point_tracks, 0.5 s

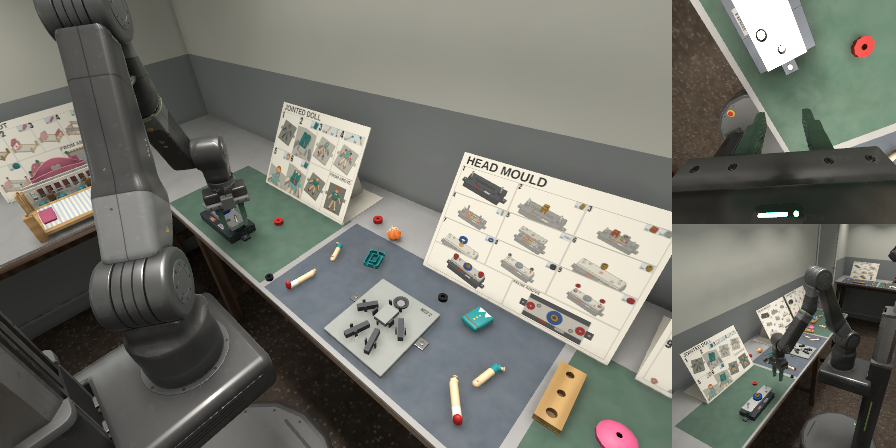R -282 -2 1023, 10 77 63, 92 -31 24, 44. Base. Camera 687, -11 -79 -60
0: (222.2, 186.6, 0.948)
1: (223.3, 225.9, 1.016)
2: (245.7, 218.9, 1.031)
base: (0.000, 0.000, 0.000)

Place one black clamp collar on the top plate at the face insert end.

0: (245.8, 213.6, 0.887)
1: (245.8, 255.4, 0.948)
2: (269.9, 249.4, 0.956)
